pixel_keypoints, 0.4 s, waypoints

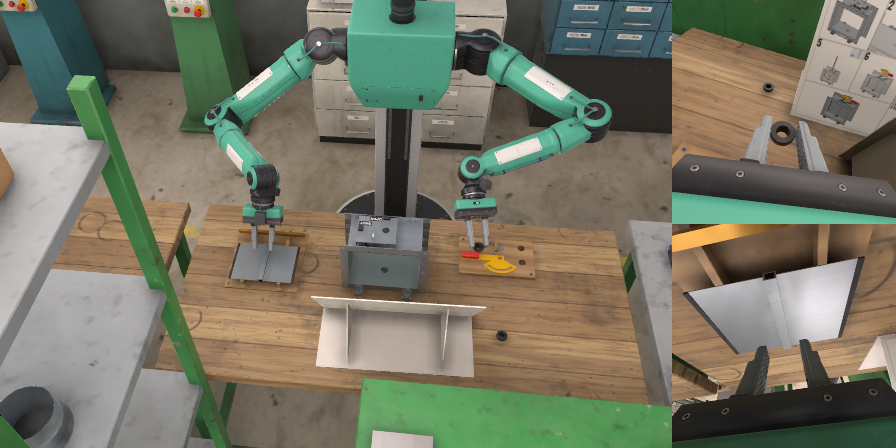R -214 63 1951, -3 95 32, 99 7 -11, 36. L 397 51 1835, 7 98 -19, -100 7 0, 29. Base. Camera 1579, -4 -67 -75

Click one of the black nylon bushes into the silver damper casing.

R427473500 L597429539595490540608488540 B500500500
